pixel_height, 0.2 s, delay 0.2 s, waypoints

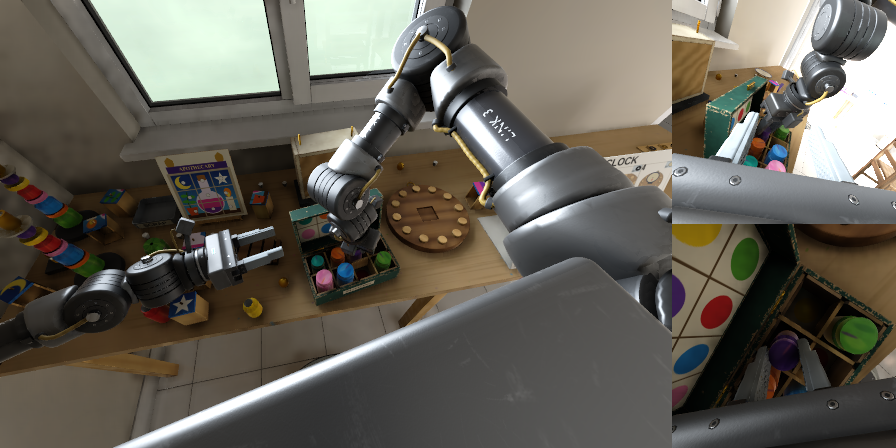R 55 571 336, 12 96 26, 90 0 -43, 32. L -130 426 259, 90 8 42, 43 -24 -87, 58. Base. Head -20 54. Camera 660, 0 81 58, 100 0 0

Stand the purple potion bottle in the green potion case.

R355246081499501500470 L272241233501500500500 B500500500 E501500
